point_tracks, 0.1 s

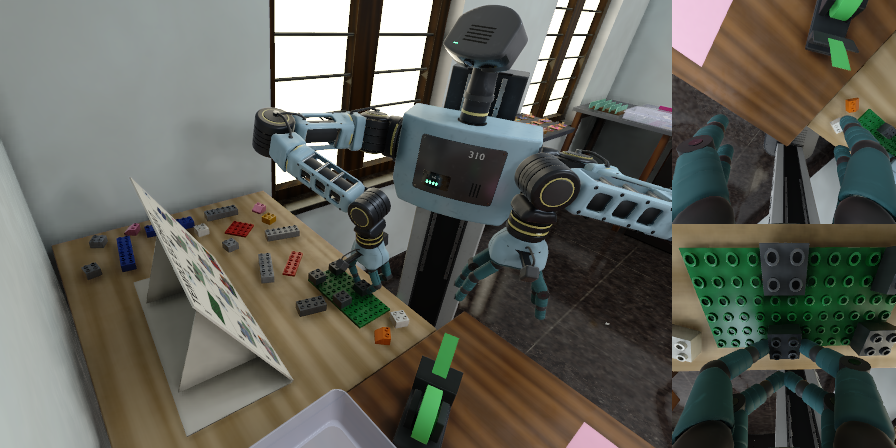R 81 137 913, 6 76 65, -63 -47 61, 25, tips 18 -20 130, 19 21 131, -19 5 126, -19 -5 126. L 283 126 660, -8 84 53, -96 -20 17, 112, tips 19 66 131, 19 -66 131, -19 -66 131, -19 66 131. Base. Camera 624, 8 -84 -53
0: (368.5, 243.7, 0.835)
1: (375.1, 285.1, 0.899)
2: (362.3, 274.7, 0.927)
3: (0.018, -0.020, 0.130)
4: (0.019, 0.021, 0.131)
5: (-0.019, 0.005, 0.126)
6: (-0.019, -0.005, 0.126)
10: (521.1, 238.6, 0.596)
11: (459.2, 286.6, 0.672)
12: (537.8, 304.0, 0.649)
13: (0.019, 0.066, 0.131)
14: (0.019, -0.066, 0.131)
15: (-0.019, -0.066, 0.131)
16: (-0.019, 0.066, 0.131)
base: (0.000, 0.000, 0.000)

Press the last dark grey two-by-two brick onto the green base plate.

0: (367.7, 246.7, 0.840)
1: (372.3, 285.9, 0.908)
2: (363.8, 278.8, 0.927)
3: (0.018, 0.005, 0.119)
4: (0.019, -0.017, 0.110)
5: (-0.019, -0.014, 0.113)
6: (-0.019, 0.015, 0.113)
10: (520.9, 238.9, 0.596)
11: (458.9, 286.8, 0.672)
12: (537.6, 304.3, 0.649)
